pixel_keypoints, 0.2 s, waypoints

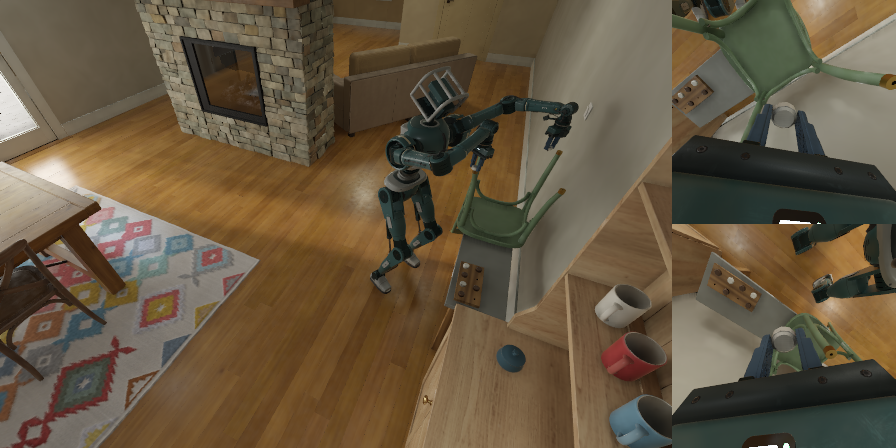R 694 -285 1549, 1 73 69, -40 -63 67, 33. L 1163 -419 1693, 1 72 69, 94 -23 23, 33. Base. Camera 2033, 0 -73 -69

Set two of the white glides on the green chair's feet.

R645381499640416503635410496 L722353500714383499708385501 B489533491
